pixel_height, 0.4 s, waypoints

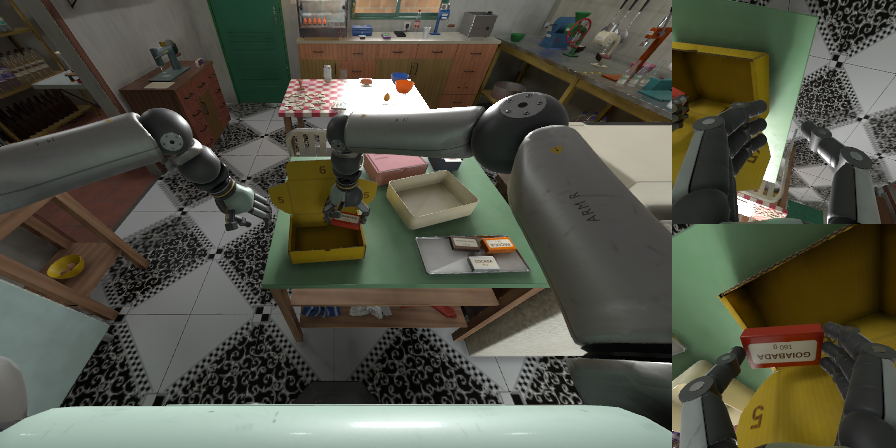R 34 530 492, 3 99 11, -97 0 25, 89, tips 0 -55 145, 23 52 146, 0 52 146, -23 51 146. L -231 486 434, 19 96 20, -97 21 -8, 40, tips 0 30 145, 23 -28 147, 0 -28 147, -23 -27 147. Base. Head 0 49. Camera 661, 0 75 66, 100 0 0

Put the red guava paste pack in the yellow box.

R325216115500472501485t500511500i500494500m500494500r500494500 L255220175500500501501t500500500i500500500m500499500r500500500 B500500500 E500500
